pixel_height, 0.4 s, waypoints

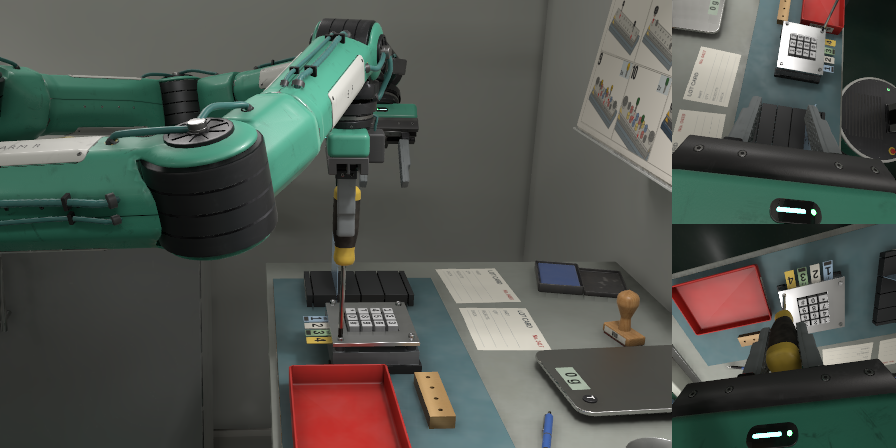R 21 346 1075, 1 100 -1, -4 1 100, 29. L 83 362 1343, 6 72 -70, -100 0 -8, 52. Base. Camera 559, 1 31 95, 100 -3 0

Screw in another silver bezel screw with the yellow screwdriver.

R344222210499604499490 L383177197 B500500500
